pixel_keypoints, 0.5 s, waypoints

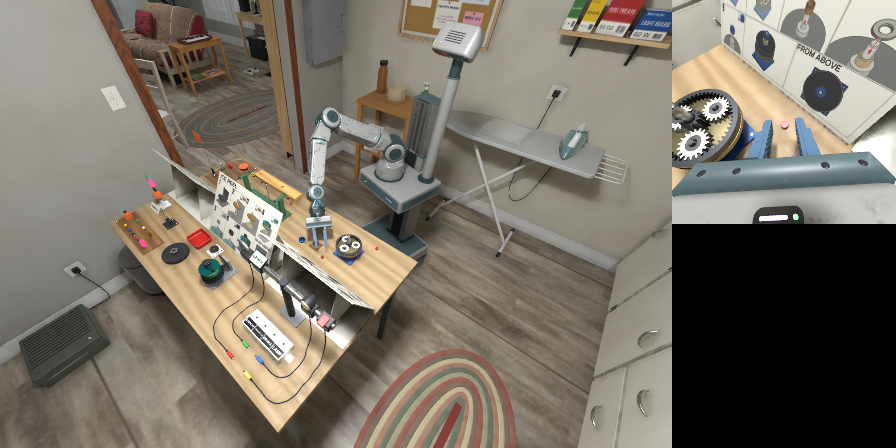R -65 89 1211, 12 99 -7, -99 11 -9, 30. Base. Camera 1811, -1 -69 -72

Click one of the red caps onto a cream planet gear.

R482503510491542508479544508 B500500500
